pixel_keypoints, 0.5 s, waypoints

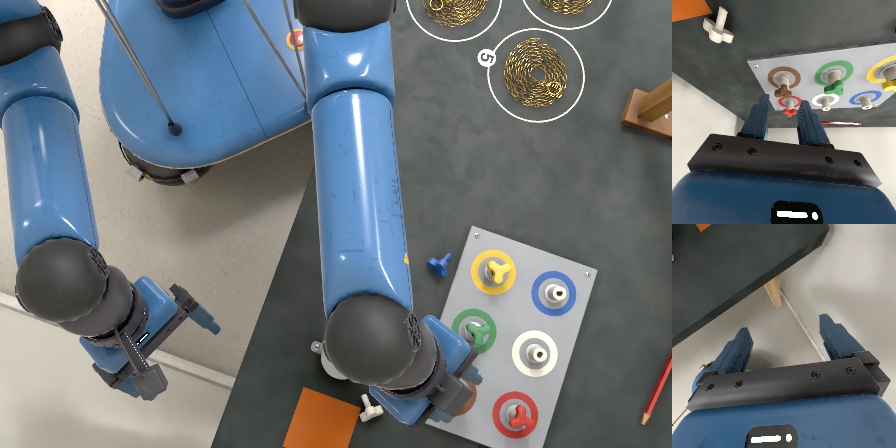R -189 155 790, 26 47 85, -68 71 -18, 94. L 127 181 723, 44 40 81, 63 -78 4, 41. Camera 1608, 1 -12 -99

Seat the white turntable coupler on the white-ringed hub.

R287642500 L575711481631716484595782484
